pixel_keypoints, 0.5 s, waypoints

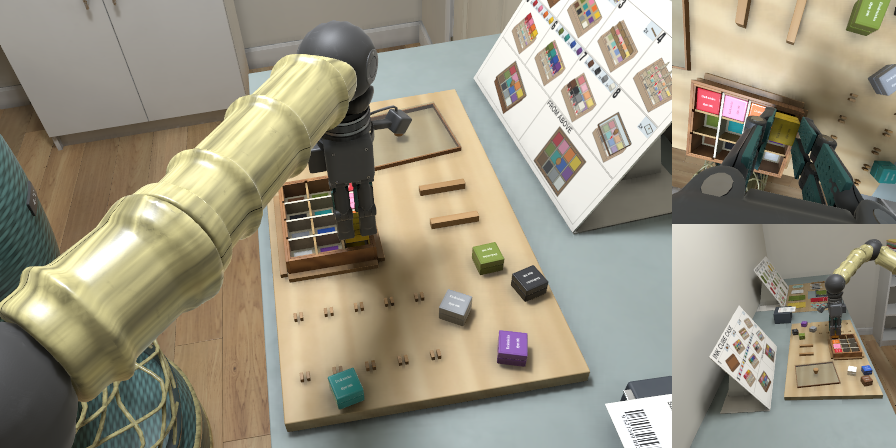R 24 -13 847, 10 70 71, 14 70 -70, 32. Camera 691, -10 -70 -71

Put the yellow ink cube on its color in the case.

R509383505516480491518496518
